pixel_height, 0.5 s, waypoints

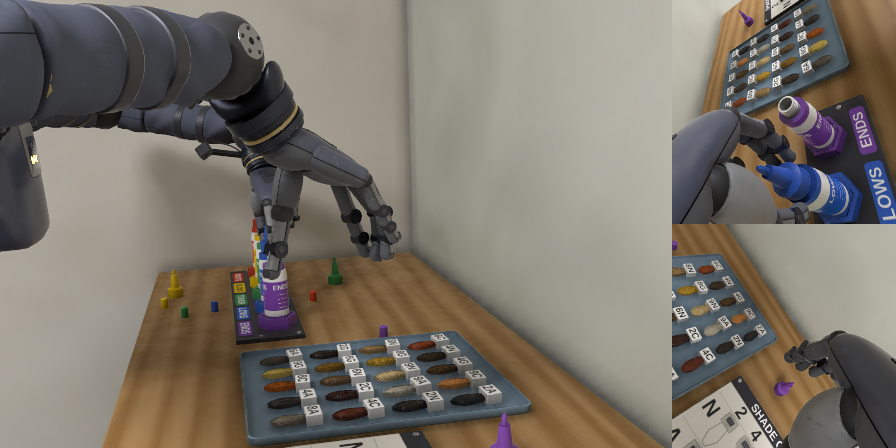R -20 158 685, 0 100 0, 81 0 59, 96, tips 15 -12 123, 21 106 124, 4 106 125, -13 107 122, -28 104 102. L -133 258 1261, -1 100 0, -46 -1 89, 36, tips 15 -21 124, 24 -72 125, 6 -73 125, -10 -40 65, -21 -39 59. Base. Camera 395, -1 18 98, 100 5 0

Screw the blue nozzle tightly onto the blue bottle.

R322256238 L268241137500412499501t499500500i500500500m500500500r500500501l500500500 B500500500
